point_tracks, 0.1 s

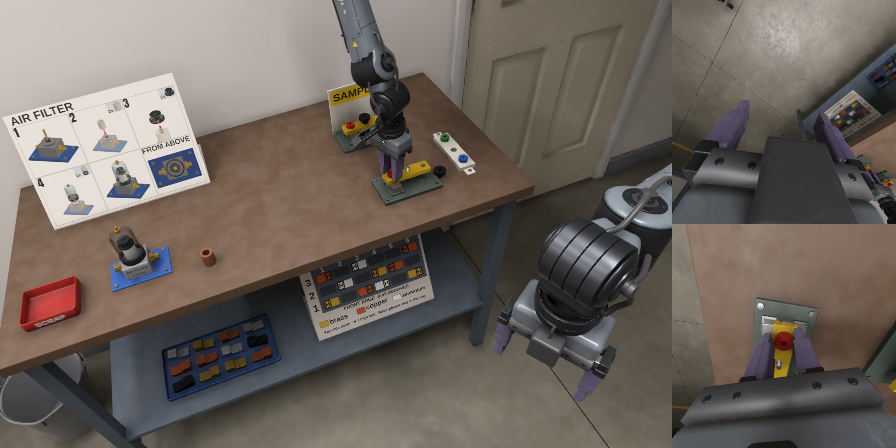R 139 -132 1229, 10 68 73, -64 -52 57, 30. L 261 177 623, 10 68 73, -77 -41 49, 94. Base. Camera 882, -10 -68 -73
0: (389.7, 131.5, 1.142)
1: (397.7, 175.0, 1.215)
2: (383.7, 166.0, 1.243)
10: (563.6, 311.1, 0.536)
11: (499.1, 339.1, 0.651)
12: (586.7, 389.0, 0.595)
base: (0.000, 0.000, 0.000)

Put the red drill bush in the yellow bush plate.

0: (389.9, 131.7, 1.142)
1: (398.6, 175.7, 1.214)
2: (383.2, 165.7, 1.245)
10: (563.7, 311.0, 0.535)
11: (499.2, 339.1, 0.651)
12: (586.8, 389.0, 0.595)
